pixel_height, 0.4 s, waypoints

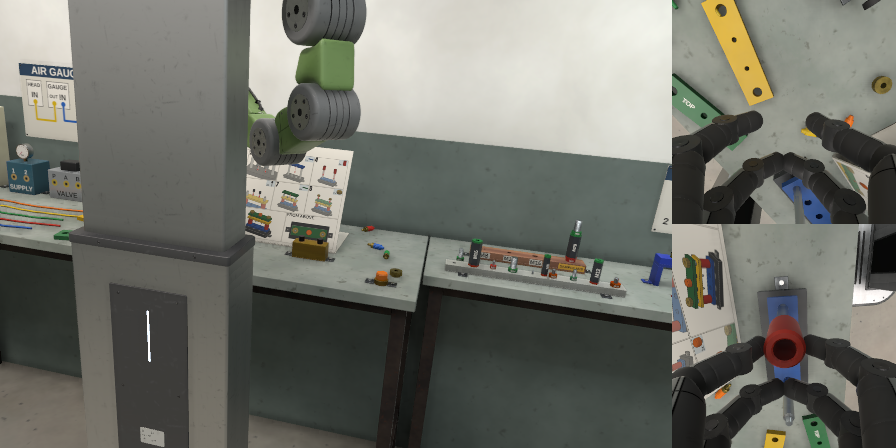R -278 306 1315, 0 100 0, -26 0 -97, 24, tips 18 -19 147, 18 21 147, -18 6 142, -18 -7 143. L -539 313 1459, 0 100 0, 74 0 67, 32, tips 18 24 146, 18 -24 146, -18 -6 146, -18 6 146. Base. Camera 499, 2 30 96, 100 -7 0

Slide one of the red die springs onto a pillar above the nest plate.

R218196142500500500485t500514495i500480493m500496498r500504498 L135162187500500500499i500500500m500513494r500487494 B500500500
